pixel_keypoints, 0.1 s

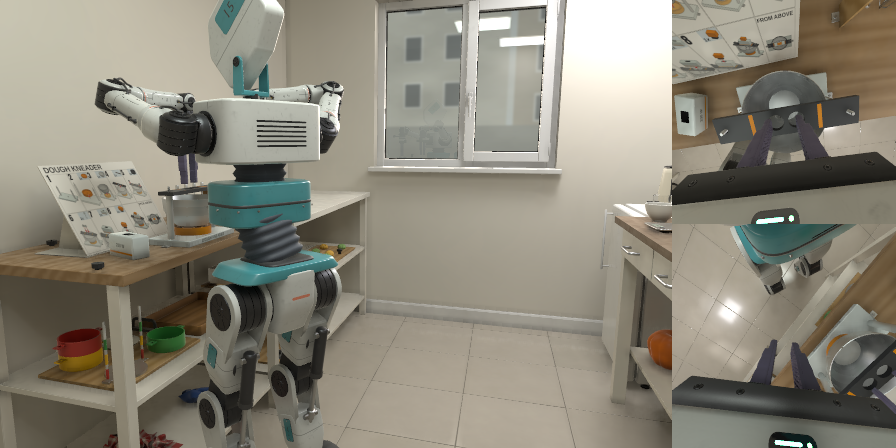R -268 -161 1731, 1 99 16, -98 4 -17, 26. L -504 -151 1746, 2 99 16, 32 -16 93, 44. Base. Camera 1189, 0 -99 -16

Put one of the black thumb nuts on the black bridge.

R420375500428428500414428500 L337369480347420485334424486 B500500500
